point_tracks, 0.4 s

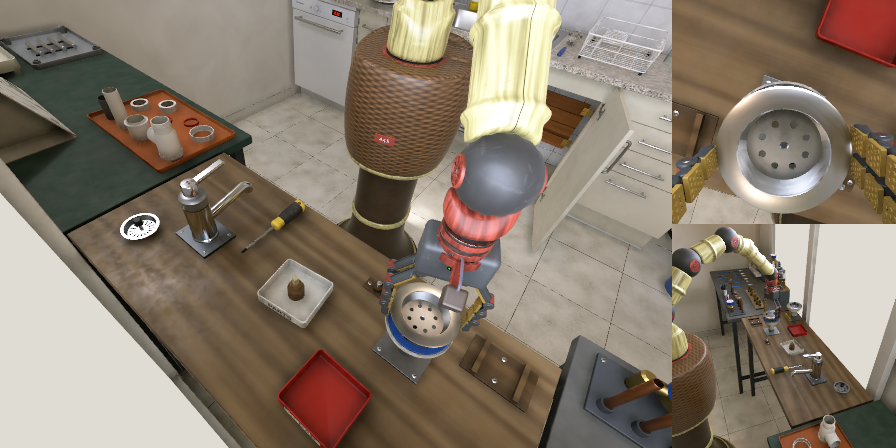R 145 141 532, -6 68 73, -95 -26 16, 112. Base. Camera 621, 6 -68 -73
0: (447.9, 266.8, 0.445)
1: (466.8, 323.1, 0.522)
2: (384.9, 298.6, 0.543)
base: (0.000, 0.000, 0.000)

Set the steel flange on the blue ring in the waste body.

0: (442.9, 276.7, 0.462)
1: (458.9, 329.0, 0.540)
2: (385.5, 306.7, 0.560)
